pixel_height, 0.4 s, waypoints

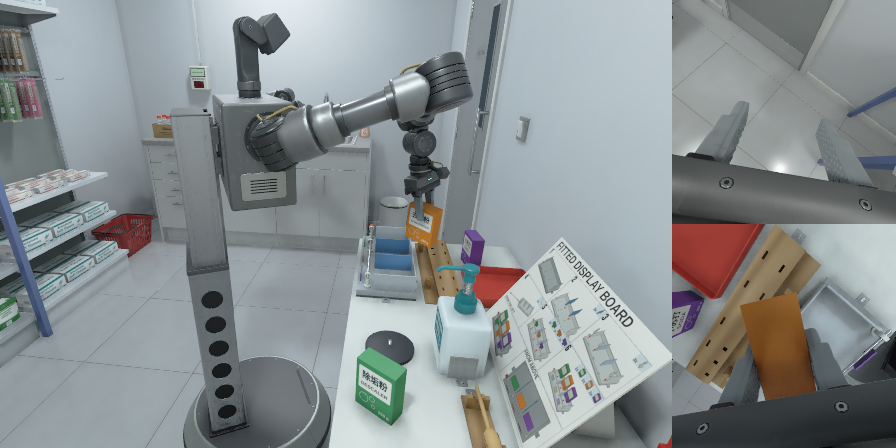R 266 384 1023, 17 98 -4, -71 10 -69, 40. L -35 318 1762, 65 72 24, 35 0 -94, 65. Base. Camera 607, 0 38 93, 100 -1 0

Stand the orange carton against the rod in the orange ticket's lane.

R397207210490556502498 L327143289
